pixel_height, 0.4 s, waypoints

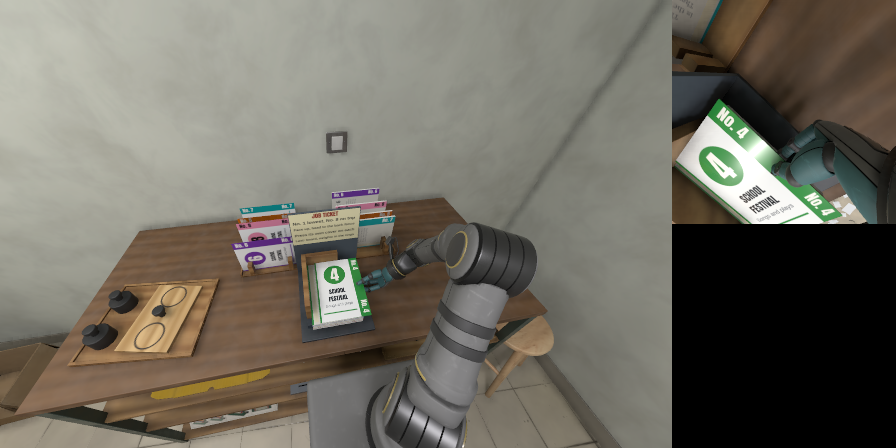R 76 625 406, -97 23 -11, 22 97 3, 0, tips 12 36 103, 18 42 105, 2 43 105. Base. Camera 695, 0 67 74, 100 0 0

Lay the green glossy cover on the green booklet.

R359283067500500499500t505531481i498476486m502488493 B500500500
